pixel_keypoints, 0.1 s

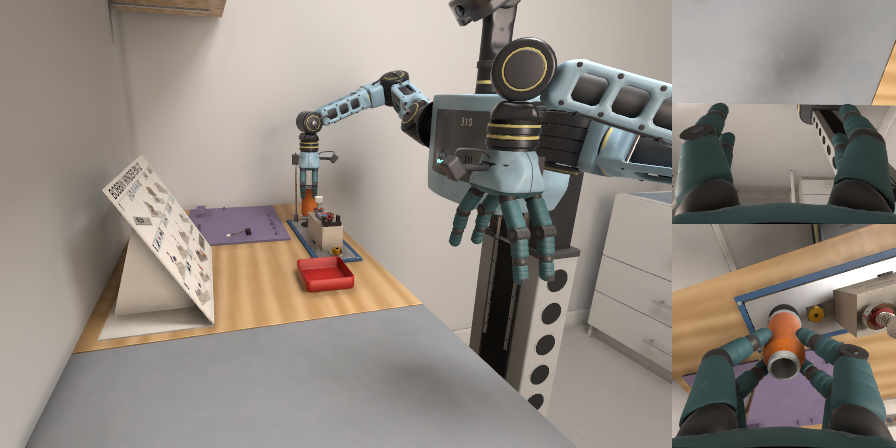R -86 -99 1326, -2 96 29, 4 29 -96, 23, tips 19 -20 130, 19 20 130, -19 20 130, -19 -19 130. L 209 36 538, -2 96 29, -31 -28 91, 112, tips 19 66 131, 19 -66 131, -19 -66 131, -19 66 131. Base. Camera 406, 2 -96 -29

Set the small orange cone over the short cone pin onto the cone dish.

R472398500472452495472455506t499513495i503478491m503478491r503521491 B500500500
